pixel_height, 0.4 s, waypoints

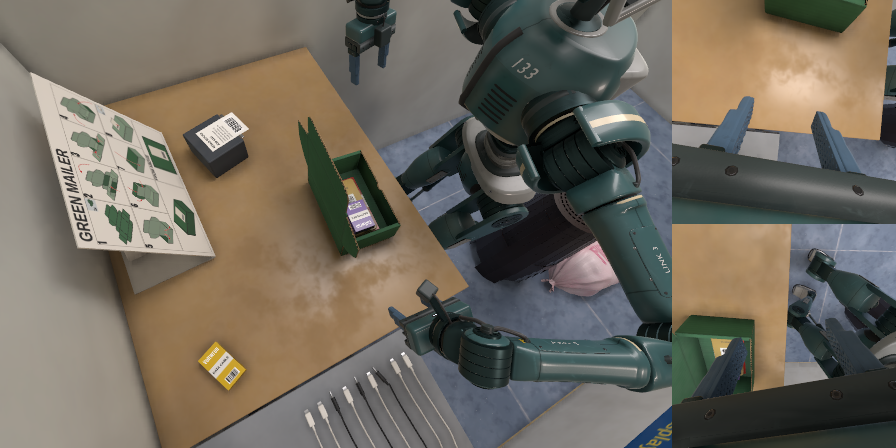R 118 544 652, 11 99 -11, 74 -1 68, 82. L 190 625 107, -20 87 46, 92 1 38, 60. Base. Camera 766, 7 91 41, 100 -7 0

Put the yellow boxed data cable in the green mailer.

R367069222500500500500 L408306140500500500500 B552518503
